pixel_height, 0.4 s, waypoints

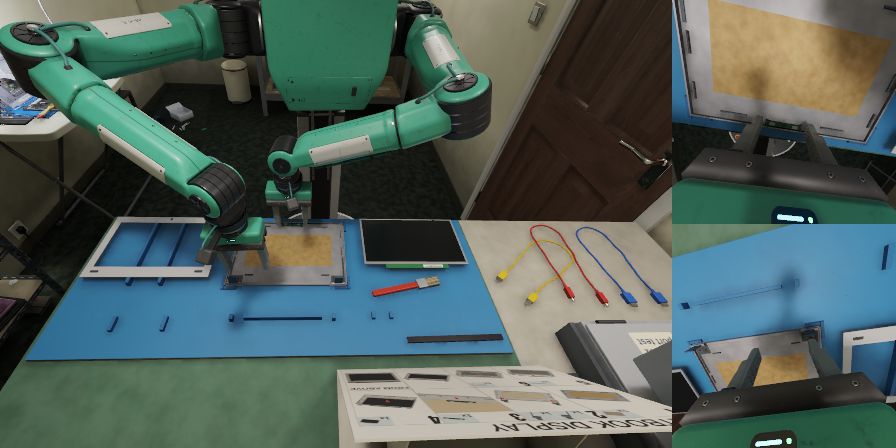R -168 543 388, 8 100 0, -100 8 -3, 70. L -94 598 576, 0 100 1, -100 0 -3, 62. Base. Camera 640, 3 72 69, 100 -5 0

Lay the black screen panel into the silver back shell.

R248262097 L306210082500500501508 B500500500
